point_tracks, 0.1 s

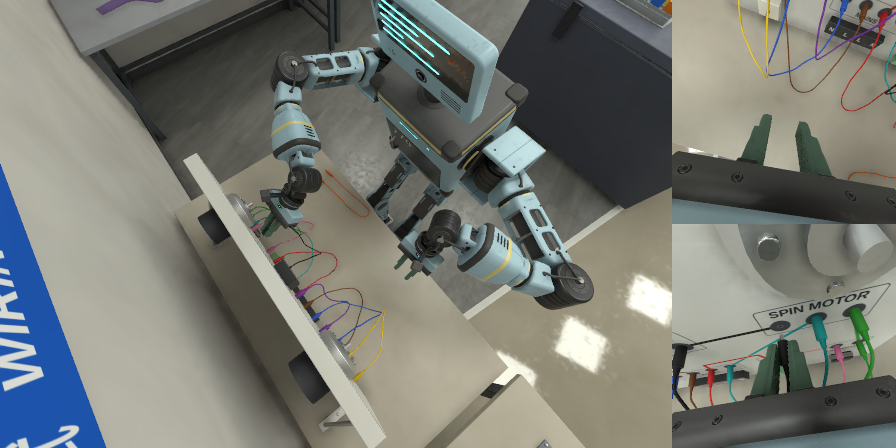R -206 19 917, -59 66 46, -60 -74 30, 12. L 196 136 890, -31 60 74, -66 -69 29, 30. Base. Camera 1133, -1 -37 -93
0: (287.0, 201.7, 0.862)
1: (268.9, 233.4, 0.913)
2: (263.4, 225.5, 0.922)
10: (424.2, 247.2, 0.801)
11: (396.4, 263.4, 0.897)
12: (408.9, 276.0, 0.882)
base: (0.000, 0.000, 0.000)

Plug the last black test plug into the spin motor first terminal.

0: (284.3, 203.8, 0.860)
1: (265.3, 234.0, 0.912)
2: (261.7, 228.9, 0.918)
10: (424.2, 247.2, 0.801)
11: (396.4, 263.3, 0.897)
12: (408.9, 276.0, 0.882)
